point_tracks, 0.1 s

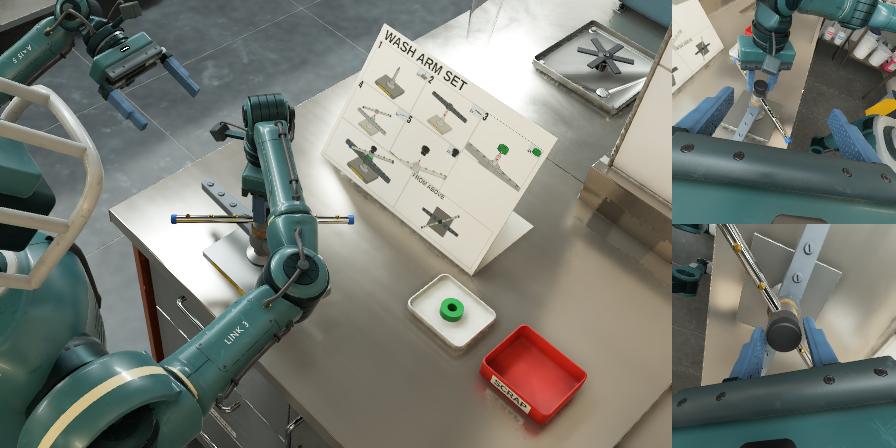R -124 -32 1410, -9 65 75, 22 -73 65, 44. L -275 -194 1333, 69 72 -2, -58 54 -61, 110. Base. Camera 1202, 7 -66 -75
0: (264.3, 154.6, 1.320)
1: (257.6, 217.8, 1.390)
2: (267.9, 191.3, 1.431)
10: (114.9, 51.0, 1.336)
11: (136.5, 122.3, 1.293)
12: (193.0, 86.3, 1.373)
base: (0.000, 0.000, 0.000)

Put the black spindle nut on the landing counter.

0: (264.8, 154.9, 1.320)
1: (253.0, 216.3, 1.391)
2: (272.4, 192.9, 1.430)
10: (114.9, 51.0, 1.336)
11: (136.6, 122.3, 1.293)
12: (193.1, 86.3, 1.372)
